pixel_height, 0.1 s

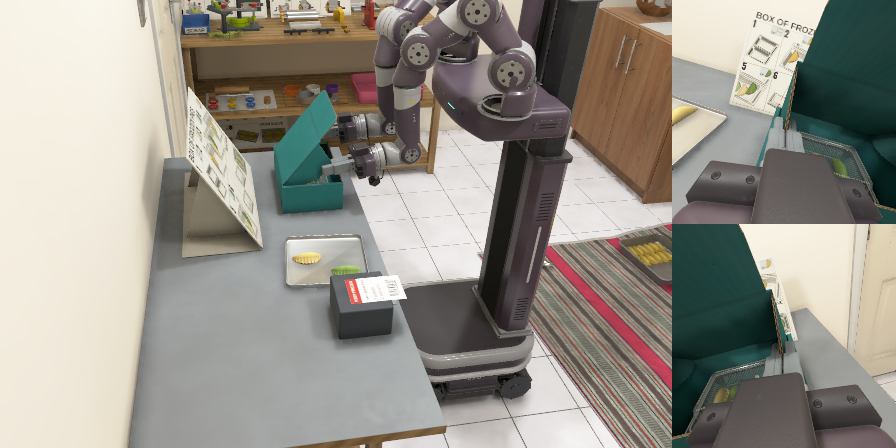R -56 769 1615, -99 13 -9, -9 7 99, 6. L -16 770 1409, -96 13 -24, -26 -7 96, 5. Base. Camera 888, 1 56 83, 100 -1 0

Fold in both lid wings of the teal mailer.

R312133119500500500494 L325167119500500500495 B500500500
